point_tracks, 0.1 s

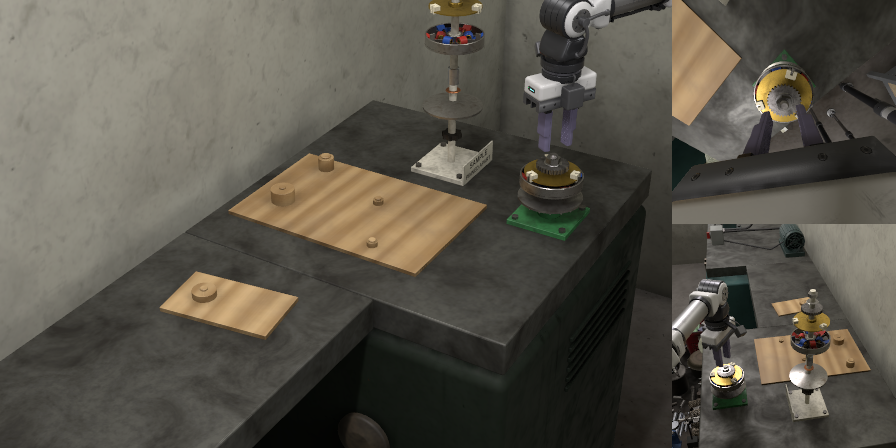R 370 -141 1807, 3 85 53, 90 -25 35, 34. Base. Camera 1856, -3 -85 -52
0: (560.2, 73.8, 1.743)
1: (541.2, 143.0, 1.797)
2: (567.9, 135.7, 1.816)
base: (0.000, 0.000, 0.000)

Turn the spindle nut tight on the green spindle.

0: (569.2, 54.9, 1.707)
1: (549.5, 126.1, 1.762)
2: (576.9, 118.9, 1.780)
